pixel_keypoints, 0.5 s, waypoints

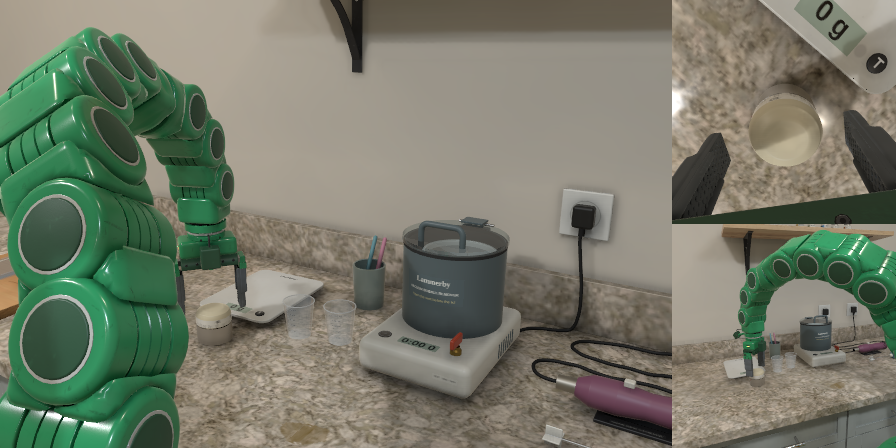R -219 138 1093, 1 96 29, 95 -10 29, 94. Camera 521, -1 -96 -29

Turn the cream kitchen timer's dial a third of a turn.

R361445433336547464404527461
